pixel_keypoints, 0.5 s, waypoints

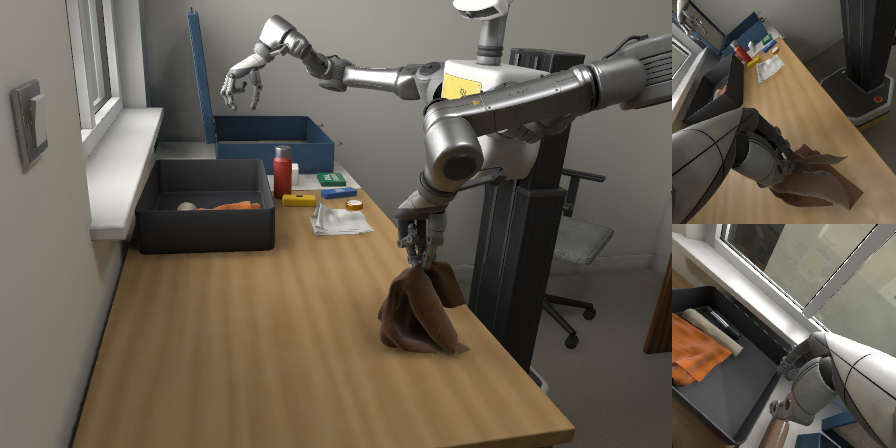R -270 -348 1603, -5 93 37, -94 8 -33, 39, tips 14 23 134, 26 78 135, 7 78 135, -11 43 71. L 155 70 968, 1 98 20, 37 19 -91, 0, tips 18 -46 132, 25 -62 135, 7 -59 135, -11 -46 60. Base. Camera 551, 5 -93 -36

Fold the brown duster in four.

R407258500418321501395322499t500500500i500500500m500500500r500500499 L587456499589559499583554499t502478490i497515494m499512494r500500500
